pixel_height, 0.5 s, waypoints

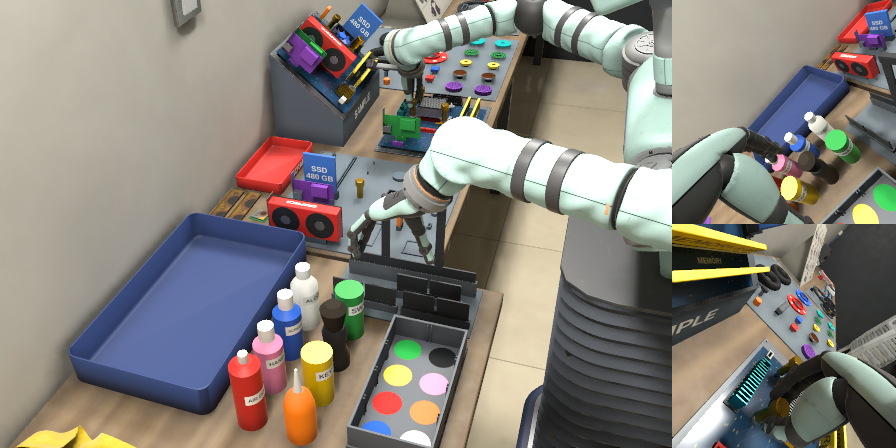R 153 778 1576, 0 100 0, 40 0 92, 16, tips 11 25 104, 20 52 105, 5 55 105. L 56 607 771, 6 100 -2, 94 -6 -33, 81, tips 13 10 103, 18 -89 104, 3 -90 105. Base. Camera 841, -2 58 81, 100 4 0

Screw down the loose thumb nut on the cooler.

R411099066500403500507t502497500i500505500m500502500 L393252234500500500500 B500500500
